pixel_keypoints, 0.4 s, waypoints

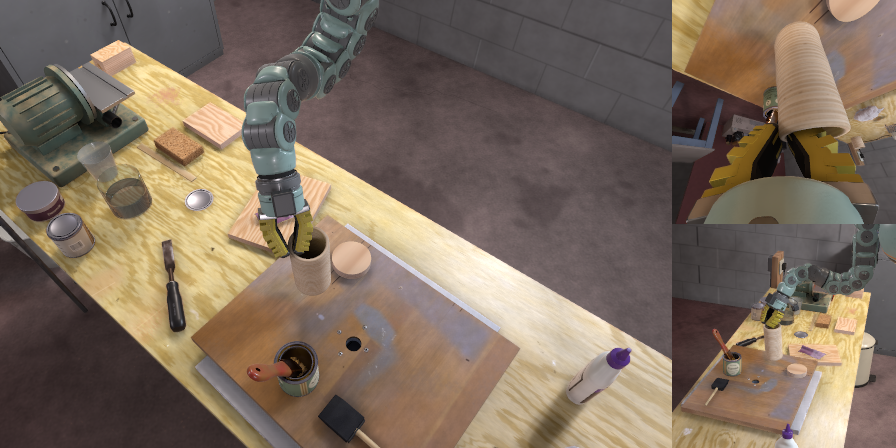R -74 36 772, 14 93 34, 97 -20 14, 4. Camera 872, -1 -60 -80

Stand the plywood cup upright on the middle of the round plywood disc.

R465401555487501549495494553
